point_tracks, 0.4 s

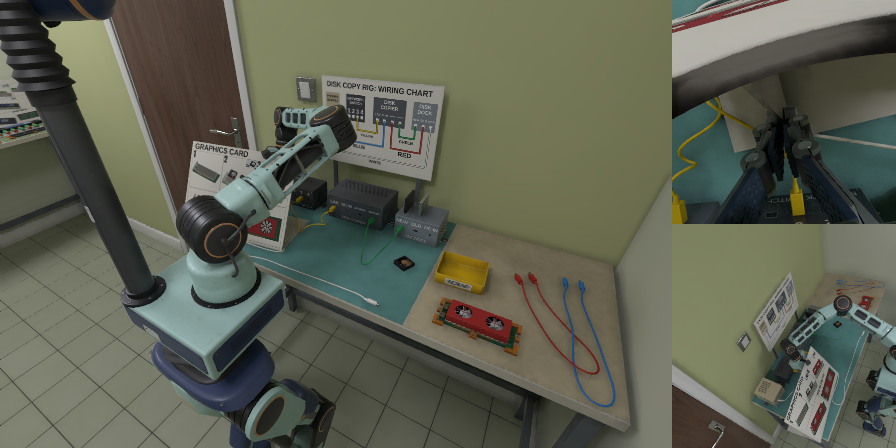R -188 -82 1189, -10 94 33, -91 -22 34, 2. Base. Camera 1527, -2 -83 -56
0: (283.3, 165.7, 1.149)
1: (284.4, 200.2, 1.185)
2: (279.0, 199.0, 1.193)
base: (0.000, 0.000, 0.000)

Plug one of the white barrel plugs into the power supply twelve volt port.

0: (289.0, 169.3, 1.127)
1: (289.4, 204.4, 1.162)
2: (284.4, 203.2, 1.169)
